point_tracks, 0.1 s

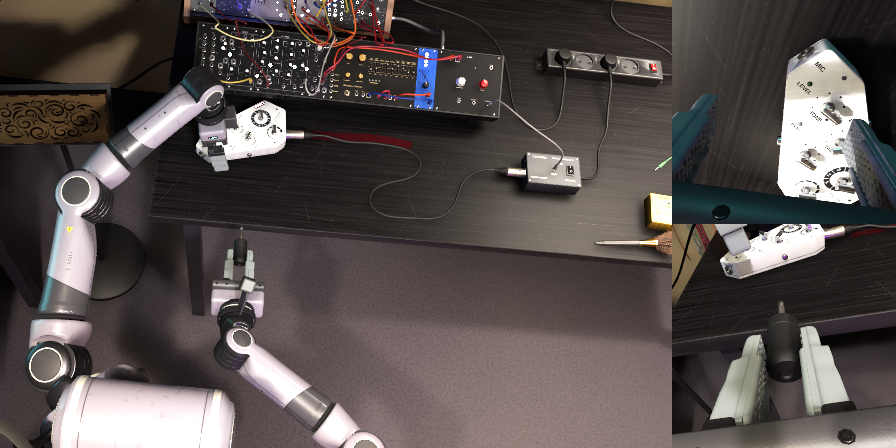R -186 67 1636, -3 -73 68, 99 6 11, 27. L -238 -164 1725, 1 41 91, -12 -91 40, 94. Camera 2347, 12 -41 -90
0: (236.1, 307.6, 1.554)
1: (226.8, 257.2, 1.633)
2: (251.0, 258.5, 1.638)
10: (209.4, 111.6, 1.615)
11: (216.5, 118.6, 1.748)
12: (220.0, 167.2, 1.702)

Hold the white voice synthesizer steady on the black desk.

0: (235.9, 307.8, 1.554)
1: (233.5, 257.6, 1.634)
2: (244.1, 258.2, 1.637)
10: (207.1, 104.0, 1.623)
11: (207.7, 110.8, 1.755)
12: (223.1, 157.3, 1.714)
